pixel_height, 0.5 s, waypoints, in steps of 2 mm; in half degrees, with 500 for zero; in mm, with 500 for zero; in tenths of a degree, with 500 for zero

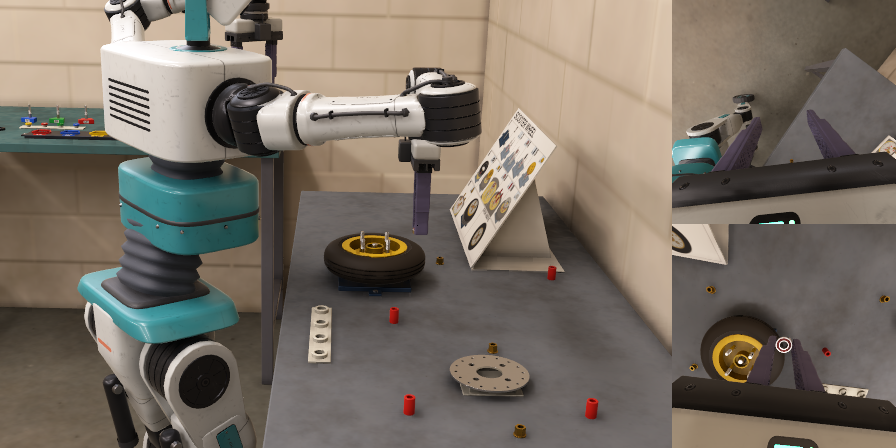R 167 495 1576, 1 100 -1, 0 -1 -100, 27. L -181 334 2066, 0 100 0, 77 0 64, 76. Base. Camera 1486, 1 30 95, 100 -2 0

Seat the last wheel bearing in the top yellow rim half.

R376220485501500501473 L253091576500500500500
